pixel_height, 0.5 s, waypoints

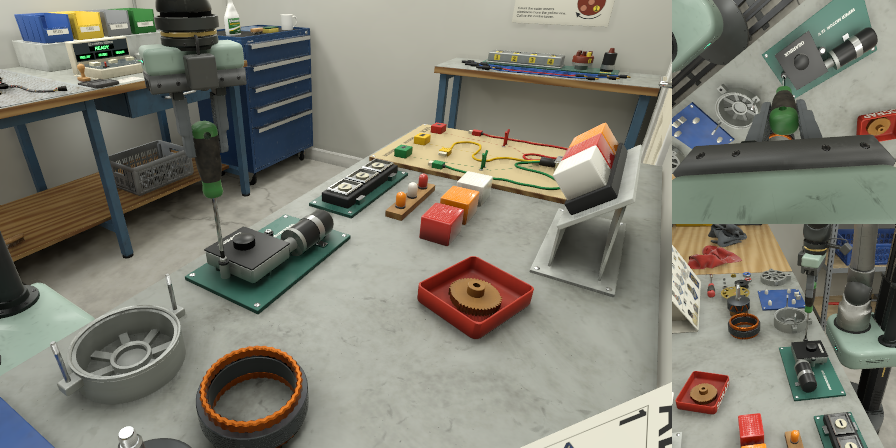R -169 188 555, 0 100 0, 88 0 48, 31. Base. Camera 415, 0 48 88, 100 0 0

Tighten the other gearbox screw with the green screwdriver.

R207146223500630500491 B500500500
